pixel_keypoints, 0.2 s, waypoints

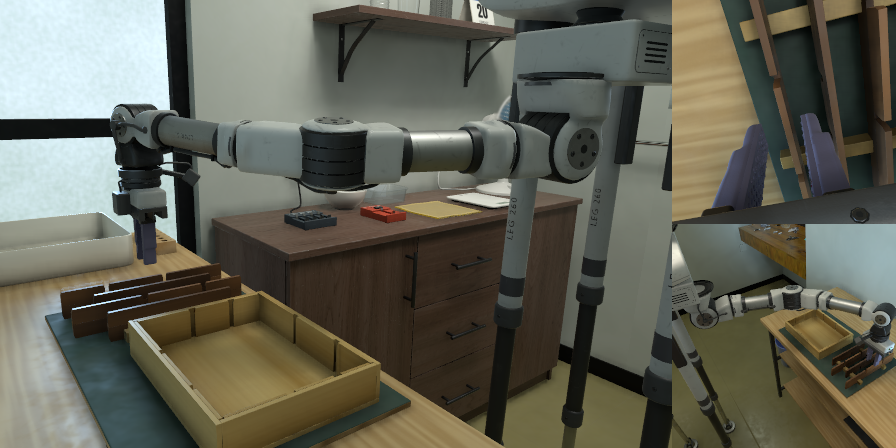R -330 53 909, -2 97 24, 59 20 -78, 26. Base. Camera 1166, 2 -97 -23

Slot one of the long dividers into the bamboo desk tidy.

R307469507307563507315574507
